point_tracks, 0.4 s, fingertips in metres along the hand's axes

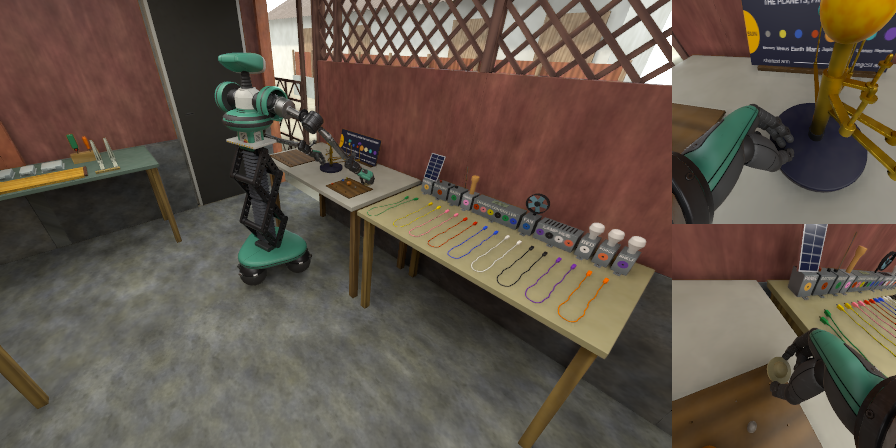R 207 -269 1960, 11 59 80, 99 3 -16, 24, tips 15 20 124, 15 74 125, 6 45 66, -10 41 59, -22 40 53. L -100 -469 2318, 50 82 27, -38 49 -79, 6, tips 15 -36 124, 24 -57 125, 6 -58 125, -10 -41 66, -22 -39 60. Base. Camera 1659, -1 -85 -53
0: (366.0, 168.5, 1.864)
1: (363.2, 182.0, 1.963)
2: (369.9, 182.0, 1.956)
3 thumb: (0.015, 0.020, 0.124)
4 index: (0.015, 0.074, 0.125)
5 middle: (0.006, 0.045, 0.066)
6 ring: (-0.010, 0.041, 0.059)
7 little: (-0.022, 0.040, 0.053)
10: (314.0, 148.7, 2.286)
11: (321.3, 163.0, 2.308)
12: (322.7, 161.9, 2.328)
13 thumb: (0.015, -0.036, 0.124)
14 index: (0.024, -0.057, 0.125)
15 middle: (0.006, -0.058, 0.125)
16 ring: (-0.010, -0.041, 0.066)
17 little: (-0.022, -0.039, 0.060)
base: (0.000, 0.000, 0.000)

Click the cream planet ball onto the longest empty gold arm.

0: (367.5, 164.5, 1.871)
1: (364.6, 180.5, 1.953)
2: (369.0, 180.0, 1.955)
3 thumb: (0.015, 0.025, 0.124)
4 index: (0.015, 0.070, 0.125)
7 little: (-0.021, 0.040, 0.053)
10: (313.9, 150.1, 2.293)
11: (320.9, 164.6, 2.312)
12: (322.6, 163.2, 2.338)
13 thumb: (0.015, -0.036, 0.125)
14 index: (0.024, -0.057, 0.126)
15 middle: (0.006, -0.070, 0.131)
17 little: (-0.021, -0.039, 0.060)
